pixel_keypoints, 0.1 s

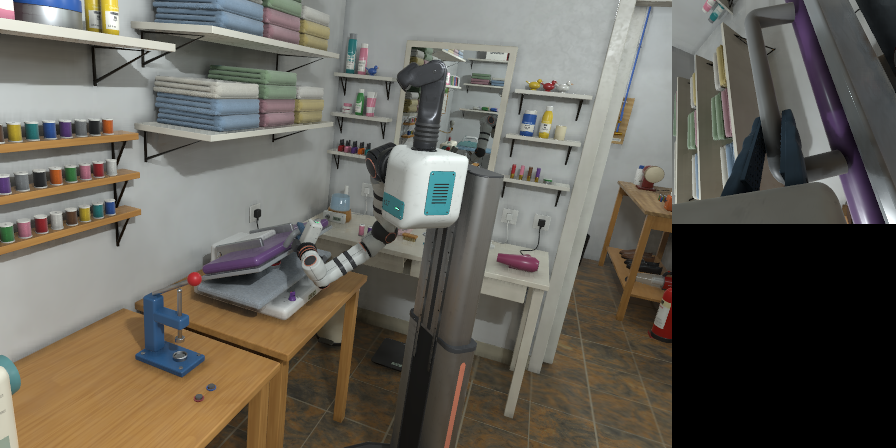R -137 28 1657, -32 -53 78, -41 82 40, 22. Camera 810, 9 -95 -30

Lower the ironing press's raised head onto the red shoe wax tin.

R471554505464519506462525501
